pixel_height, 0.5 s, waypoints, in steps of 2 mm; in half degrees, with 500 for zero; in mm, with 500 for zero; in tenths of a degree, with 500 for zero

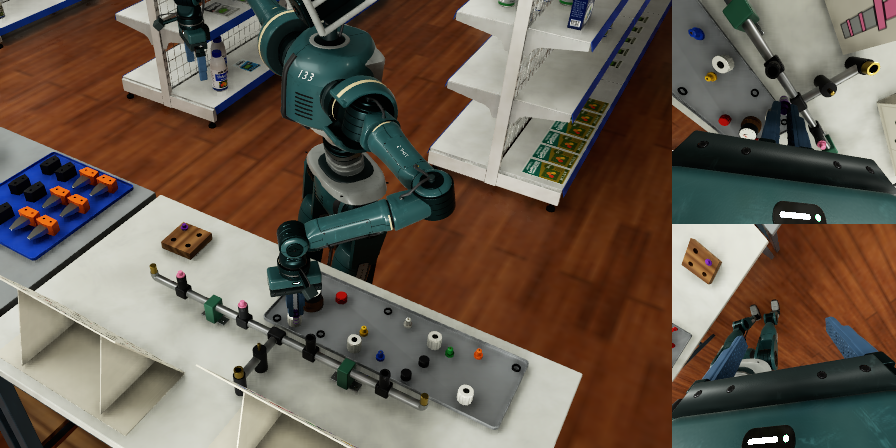R -381 901 1747, 0 100 0, -44 0 90, 110. L -78 1126 1037, 0 100 0, -98 0 -22, 11. Base. Camera 2127, 1 65 76, 100 -1 0

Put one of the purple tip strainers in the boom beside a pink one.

R196065613 L310324498500491499497 B500500500
